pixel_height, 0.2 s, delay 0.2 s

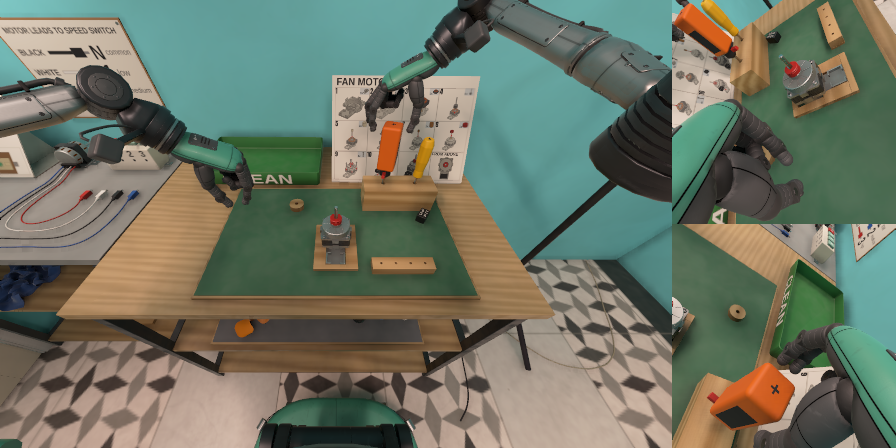R 126 223 503, -1 100 0, -99 -1 17, 66, tips 15 6 124, 23 88 126, 6 87 125, -10 40 66, -21 39 60. L -199 298 337, 0 100 0, -97 0 -26, 7, tips 15 -31 125, 16 -62 126, 7 -44 74, -10 -40 66, -22 -39 60. Base. Head 0 39. Camera 452, 0 74 67, 100 0 0

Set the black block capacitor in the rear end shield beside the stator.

R402122258500519501500t500500500i500500500m500500500r500500500l499500500 L235199154500500500501t500501500i500500500m500500499r500500500l500500500 B500500500
